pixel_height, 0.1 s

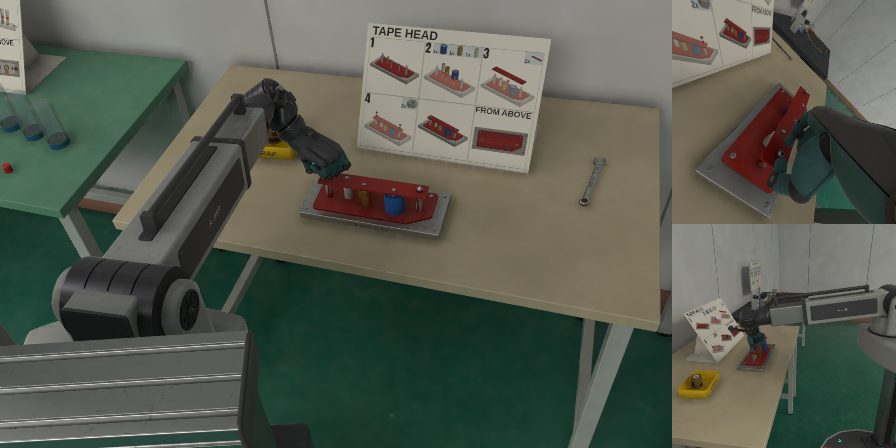R -114 971 1106, -2 100 -2, 95 1 -30, 4, tips 18 30 104, 18 65 105, 7 33 81, -8 30 73, -18 31 64. Base. Camera 1058, -7 71 70, 100 10 0

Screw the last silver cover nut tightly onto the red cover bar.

R327175088502443500501t500500500i500500500m500501503r500501503l500501506 B500500500
